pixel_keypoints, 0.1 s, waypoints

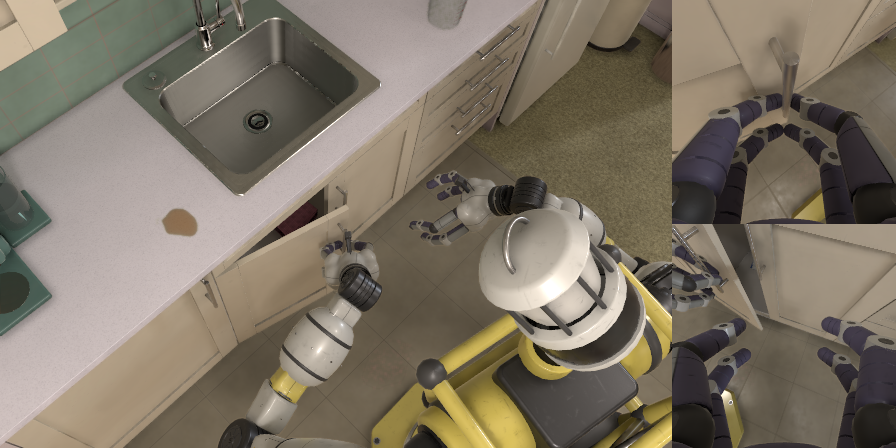R 285 -42 1918, -66 9 75, 39 -81 43, 125, tips 29 -75 235, 29 75 235, -29 75 235, -29 -75 234. L 23 91 1914, -11 -22 97, 99 -11 9, 4, tips 29 18 235, 29 -12 235, -29 -12 235, -29 12 235. Camera 2141, 2 -46 -89

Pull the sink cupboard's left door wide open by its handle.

R624472500586505501600452499t500499500i500500500m500500500r500500500 L512560499510543499504544500t500498499i500501500m500501500r500499500
